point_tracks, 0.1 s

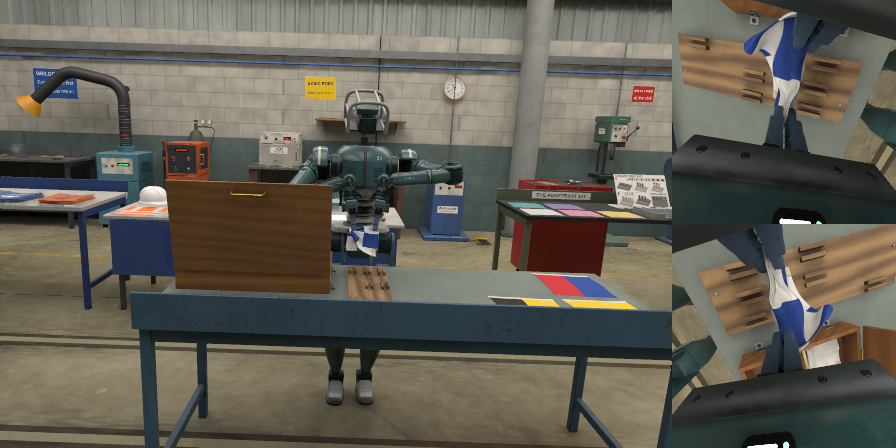R 78 20 2175, 8 100 -5, -5 -4 -100, 4. L 169 20 2165, -18 98 -6, 5 7 100, 5. Base. Camera 663, 3 -98 -20
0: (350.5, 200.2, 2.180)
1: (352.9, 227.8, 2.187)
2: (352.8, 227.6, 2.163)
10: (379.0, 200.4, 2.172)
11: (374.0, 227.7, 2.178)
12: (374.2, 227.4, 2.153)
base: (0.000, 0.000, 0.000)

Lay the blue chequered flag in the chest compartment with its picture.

0: (350.6, 200.2, 2.180)
1: (352.8, 227.8, 2.185)
2: (352.8, 227.6, 2.165)
10: (379.2, 200.3, 2.172)
11: (374.2, 227.6, 2.175)
12: (374.3, 227.3, 2.155)
base: (0.000, -0.036, 0.000)
